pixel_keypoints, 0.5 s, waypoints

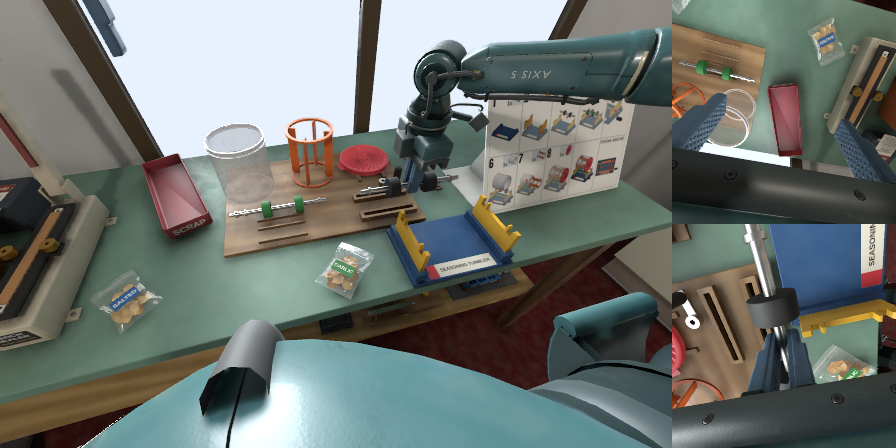R 150 -80 534, 1 67 74, 24 72 -65, 9. L -298 -185 278, 0 67 74, -97 19 -17, 110. Base. Head -15 48. Camera 478, 0 -67 -74

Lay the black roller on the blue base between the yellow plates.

R634382516609455508614466519 L110070499 B500500500
